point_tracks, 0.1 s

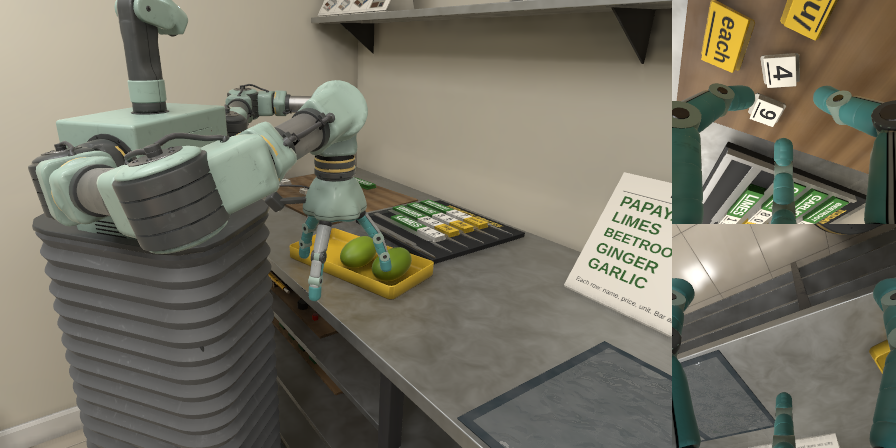R -1 69 758, 0 93 36, 35 -34 87, 142, tips 0 -82 147, 71 41 147, -71 41 147. L 0 -145 1557, 0 93 36, -4 -36 93, 54, tips 0 35 146, 30 -17 146, -30 -18 146. Base. Camera 523, 0 -93 -36
0: (333.9, 193.8, 0.715)
1: (314.2, 290.2, 0.687)
2: (350.6, 246.9, 0.829)
3: (0.000, -0.082, 0.147)
4: (0.071, 0.041, 0.147)
5: (-0.071, 0.041, 0.147)
10: (334.9, 141.4, 1.513)
11: (334.6, 175.2, 1.591)
12: (335.5, 181.5, 1.522)
13: (0.000, 0.035, 0.146)
14: (0.030, -0.017, 0.146)
15: (-0.030, -0.018, 0.146)
base: (0.000, 0.000, 0.000)

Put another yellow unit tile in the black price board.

0: (334.0, 193.7, 0.715)
1: (314.3, 290.1, 0.687)
2: (350.7, 246.9, 0.829)
10: (319.9, 142.0, 1.568)
11: (315.3, 175.1, 1.641)
12: (325.6, 180.3, 1.581)
15: (-0.029, -0.017, 0.146)
